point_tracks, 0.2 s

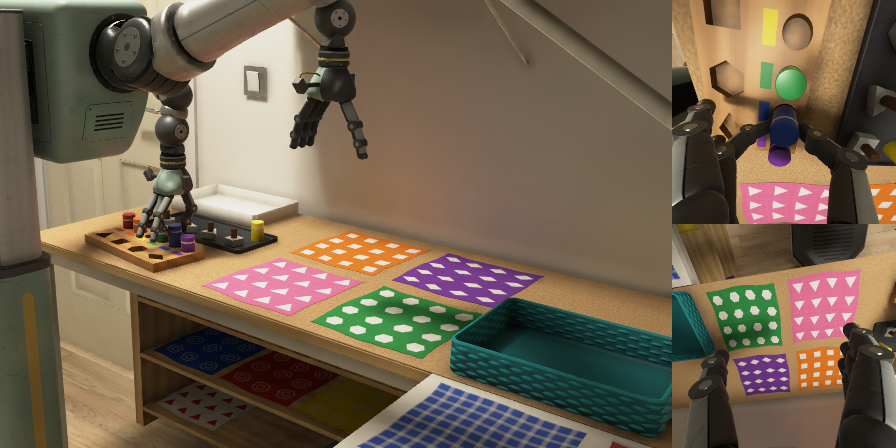R -10 -150 1447, -3 96 28, -77 -21 61, 126, tips 0 -75 145, 23 74 147, 0 74 147, -23 74 147. L -380 9 1801, -3 96 28, 64 -19 74, 27, tips 0 24 145, 23 -82 144, 0 -21 146, -23 -78 145. Base. Camera 1373, 3 -96 -28
0: (331.9, 79.9, 1.414)
1: (360.2, 149.5, 1.403)
2: (301.3, 138.6, 1.492)
3: (0.000, -0.075, 0.145)
4: (0.023, 0.074, 0.147)
5: (0.000, 0.074, 0.147)
6: (-0.023, 0.074, 0.147)
10: (172.5, 177.3, 1.768)
11: (181.9, 225.0, 1.818)
12: (166.0, 228.9, 1.784)
13: (0.000, 0.024, 0.145)
14: (0.023, -0.082, 0.144)
15: (0.000, -0.021, 0.146)
16: (-0.023, -0.078, 0.145)
base: (0.000, 0.000, 0.000)

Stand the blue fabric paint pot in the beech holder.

0: (331.9, 79.9, 1.414)
1: (360.1, 149.5, 1.403)
2: (301.3, 138.6, 1.492)
10: (172.7, 177.9, 1.768)
11: (179.6, 226.1, 1.813)
12: (168.7, 228.8, 1.790)
13: (0.000, 0.015, 0.142)
15: (0.000, -0.008, 0.142)
